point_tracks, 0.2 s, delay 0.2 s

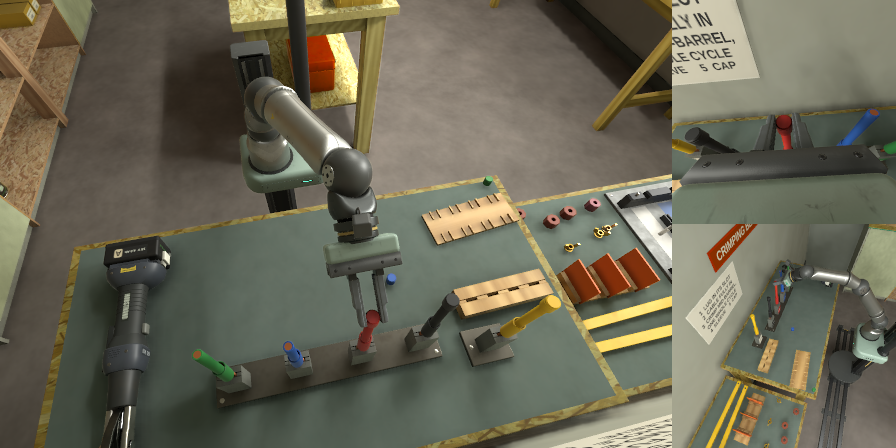R 56 142 542, 17 98 1, -98 18 -12, 22. Base. Camera 1938, 1 -53 -85
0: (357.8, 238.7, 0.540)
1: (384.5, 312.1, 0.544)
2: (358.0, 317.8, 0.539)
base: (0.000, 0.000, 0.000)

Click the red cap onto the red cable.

0: (357.4, 243.2, 0.554)
1: (381.6, 315.1, 0.558)
2: (359.3, 319.9, 0.554)
